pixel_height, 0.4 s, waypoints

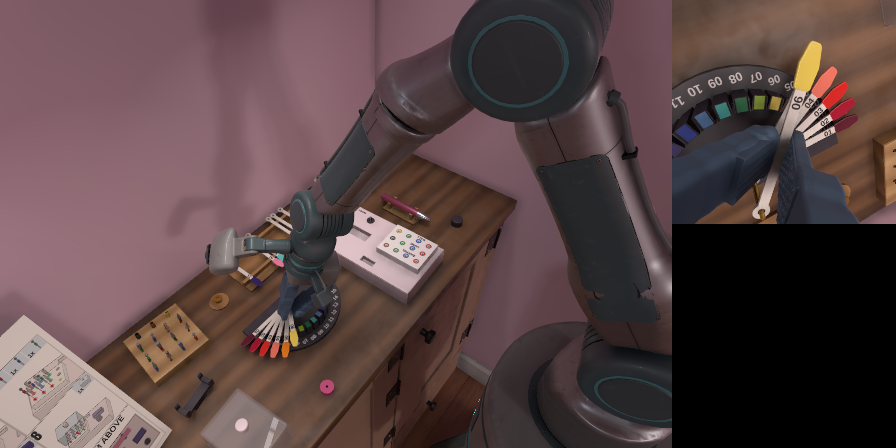R -131 704 452, -33 94 -6, -92 -34 -19, 6. Camera 768, -4 73 69, 100 6 0

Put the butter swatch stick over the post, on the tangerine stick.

R287310058500500500498
